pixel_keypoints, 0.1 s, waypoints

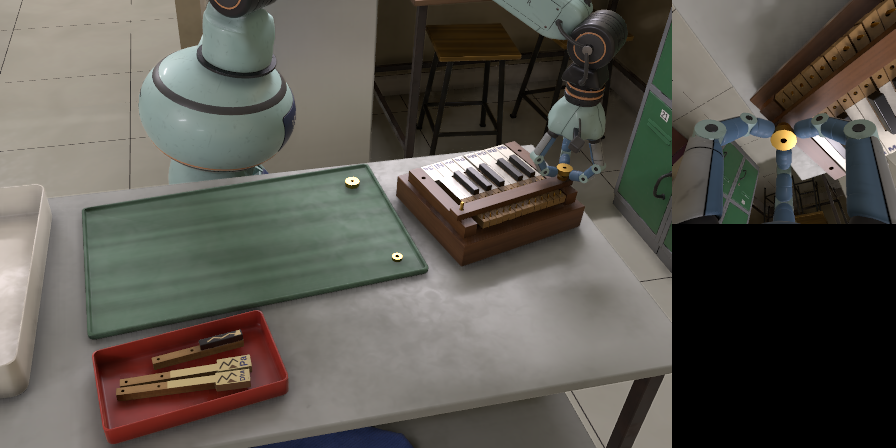R 398 -88 1274, -1 78 63, -70 -46 55, 24, tips 0 -20 133, 18 11 133, -17 10 132. Base. Camera 818, 1 -78 -63

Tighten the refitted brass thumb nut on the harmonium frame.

R739335500733431501715416499t500499499i500499500m502499500 B500500500
